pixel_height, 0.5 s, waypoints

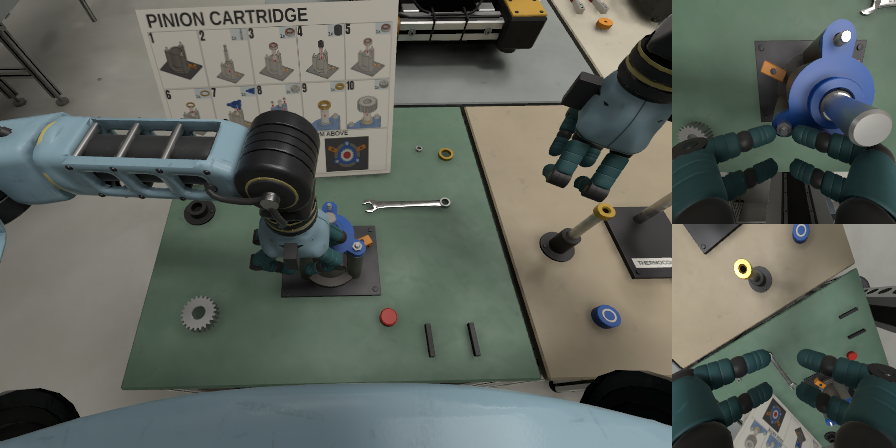R 285 329 260, -1 100 1, -49 0 -87, 22, tips 19 -19 109, 19 19 109, -19 19 109, -19 -19 109. L -50 443 188, 0 100 0, 100 0 0, 13, tips 19 14 109, 19 -15 110, -19 -14 109, -19 13 108. Base. Camera 545, 0 87 49, 100 0 0

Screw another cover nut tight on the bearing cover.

R560173216500500500499t500500500i500500500m500500500r500500500 L301261101500498500490t500495499i500505499m500505500r500496500
